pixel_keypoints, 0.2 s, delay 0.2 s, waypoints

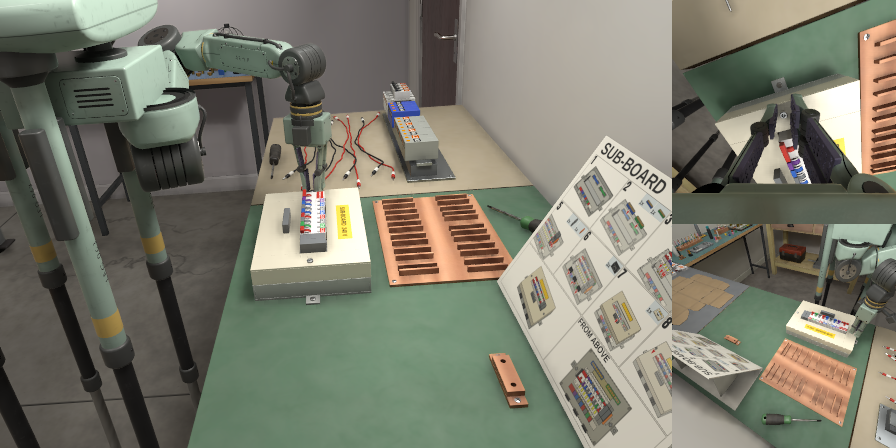R -50 -85 1122, 6 88 47, 96 8 -28, 16. Base. Camera 527, -6 -88 -47

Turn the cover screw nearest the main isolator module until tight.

R468357500466442487480435512 B499500500
